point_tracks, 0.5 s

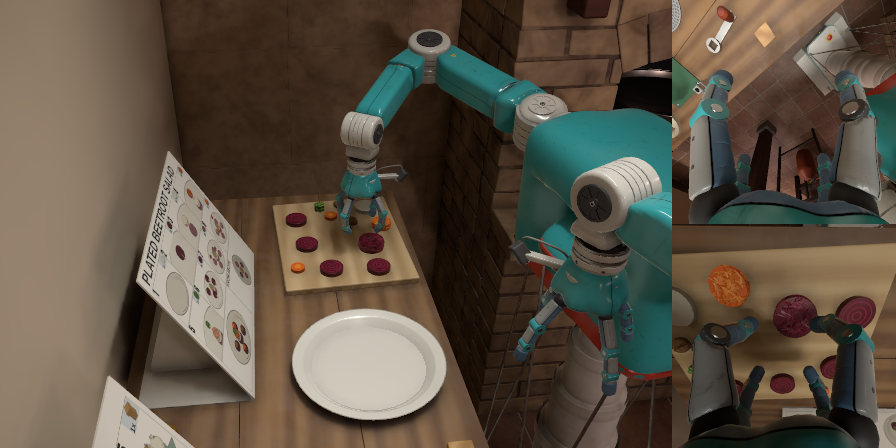R 54 -7 1413, 0 84 54, -61 43 -66, 74, tips 0 -44 123, 44 0 123, 0 43 123, -43 0 123. L 296 148 803, 0 84 54, -24 -53 82, 126, tips 0 73 123, 73 0 123, 0 -73 123, -73 0 123. Base. Camera 835, 0 -84 -54
0: (360.4, 171.0, 1.348)
1: (371.9, 210.7, 1.444)
2: (346.6, 229.0, 1.382)
3: (0.000, -0.044, 0.123)
4: (0.044, 0.000, 0.123)
5: (0.000, 0.043, 0.123)
6: (-0.043, 0.000, 0.123)
10: (595.2, 264.1, 0.738)
11: (544.3, 305.0, 0.862)
12: (608.3, 385.1, 0.743)
13: (0.000, 0.073, 0.123)
14: (0.073, 0.000, 0.123)
15: (0.000, -0.073, 0.123)
16: (-0.073, 0.000, 0.123)
base: (0.000, 0.000, 0.000)

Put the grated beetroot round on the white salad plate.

0: (371.9, 175.5, 1.342)
1: (382.7, 215.1, 1.438)
2: (357.7, 233.6, 1.376)
5: (0.000, 0.044, 0.123)
6: (-0.044, 0.000, 0.123)
10: (595.2, 264.2, 0.738)
11: (544.3, 305.1, 0.862)
12: (608.2, 385.2, 0.743)
